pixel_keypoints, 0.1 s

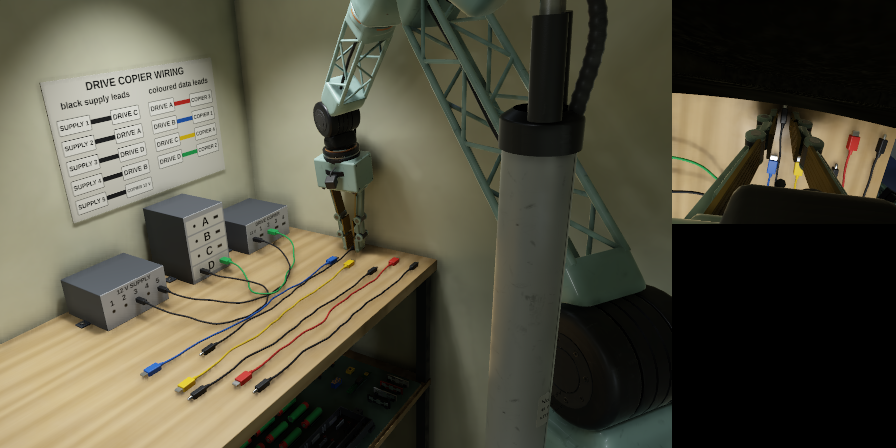R 46 44 1473, 13 88 47, 83 16 -53, 22. Base. Camera 613, -5 -93 -37

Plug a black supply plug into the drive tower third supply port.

R511462500514523496519525504 B500500500
